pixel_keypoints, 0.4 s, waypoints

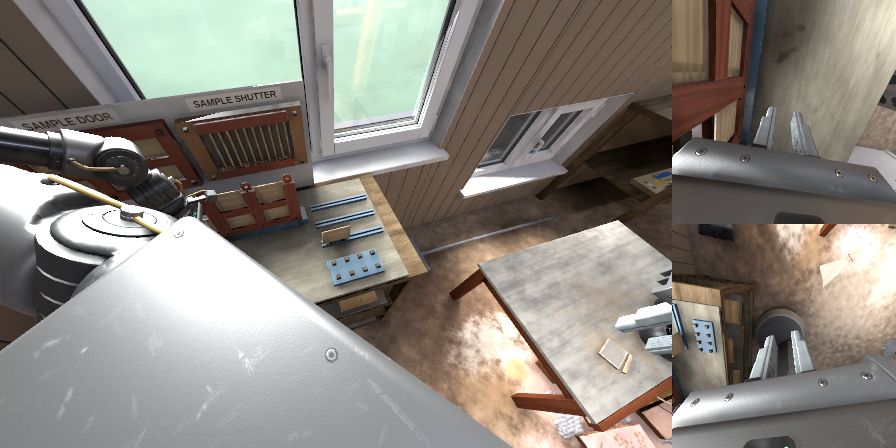R 400 142 290, 0 58 81, 63 63 -46, 22. L -375 40 666, 12 55 83, 28 78 -56, 22. Base. Head 34 54. Camera 709, 0 -58 -81

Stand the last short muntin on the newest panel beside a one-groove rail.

R906624501784639504829686497 L346484501374527501374510501 B500500533 E496500
